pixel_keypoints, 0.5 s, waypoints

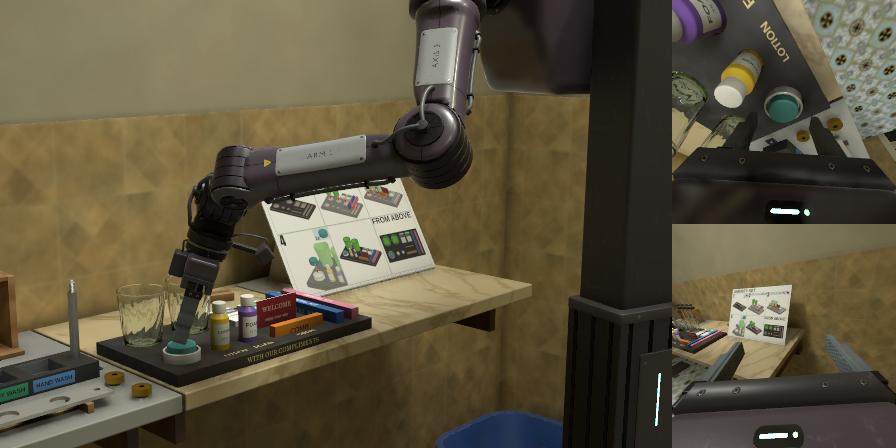R 590 -117 1988, -95 1 30, 30 -14 94, 110. L -234 158 1439, -31 94 14, 11 18 -98, 70. Base. Camera 1290, 0 -98 -18

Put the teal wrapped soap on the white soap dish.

R837413500776420500778412500 L336455472309584457317554487 B500500500
